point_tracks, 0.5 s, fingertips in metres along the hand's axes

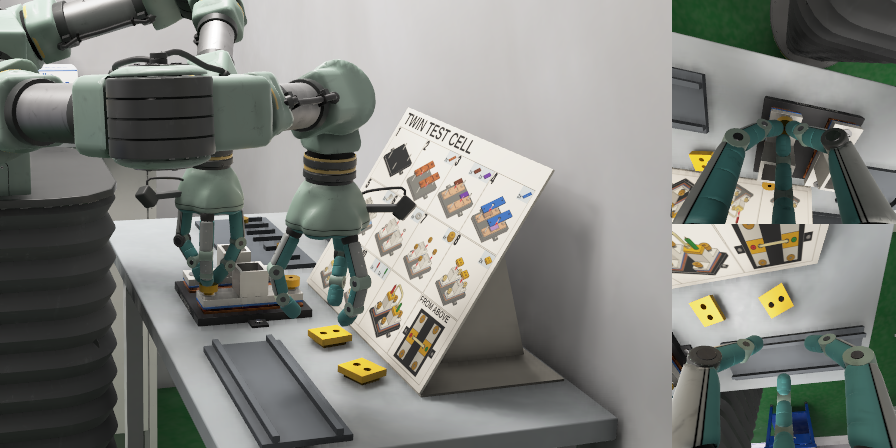R -13 93 1296, -4 96 27, -32 24 -91, 55, tips 0 -35 146, 31 17 147, -31 18 147. L -171 66 1511, -4 96 26, -88 -16 45, 6, tips 0 11 147, 10 -4 147, -9 -6 147. Base. Camera 535, 4 -96 -27
0: (327.5, 203.3, 1.264)
1: (334.3, 293.8, 1.330)
2: (312.7, 313.9, 1.262)
3 thumb: (0.000, -0.035, 0.146)
4 index: (0.031, 0.017, 0.147)
5 middle: (-0.031, 0.018, 0.147)
10: (208.9, 185.6, 1.479)
11: (200.1, 270.4, 1.516)
12: (215.9, 273.8, 1.505)
13 thumb: (0.000, 0.011, 0.147)
14 index: (0.010, -0.004, 0.147)
15 middle: (-0.009, -0.006, 0.147)
base: (0.000, 0.000, 0.000)

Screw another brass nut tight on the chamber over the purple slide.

0: (328.5, 204.0, 1.264)
1: (335.2, 294.3, 1.331)
2: (313.6, 314.6, 1.262)
3 thumb: (0.000, -0.035, 0.147)
4 index: (0.030, 0.017, 0.147)
10: (209.7, 183.4, 1.478)
11: (197.2, 270.0, 1.508)
12: (219.8, 270.0, 1.512)
13 thumb: (0.000, 0.012, 0.148)
14 index: (0.011, -0.007, 0.147)
15 middle: (-0.010, -0.006, 0.147)
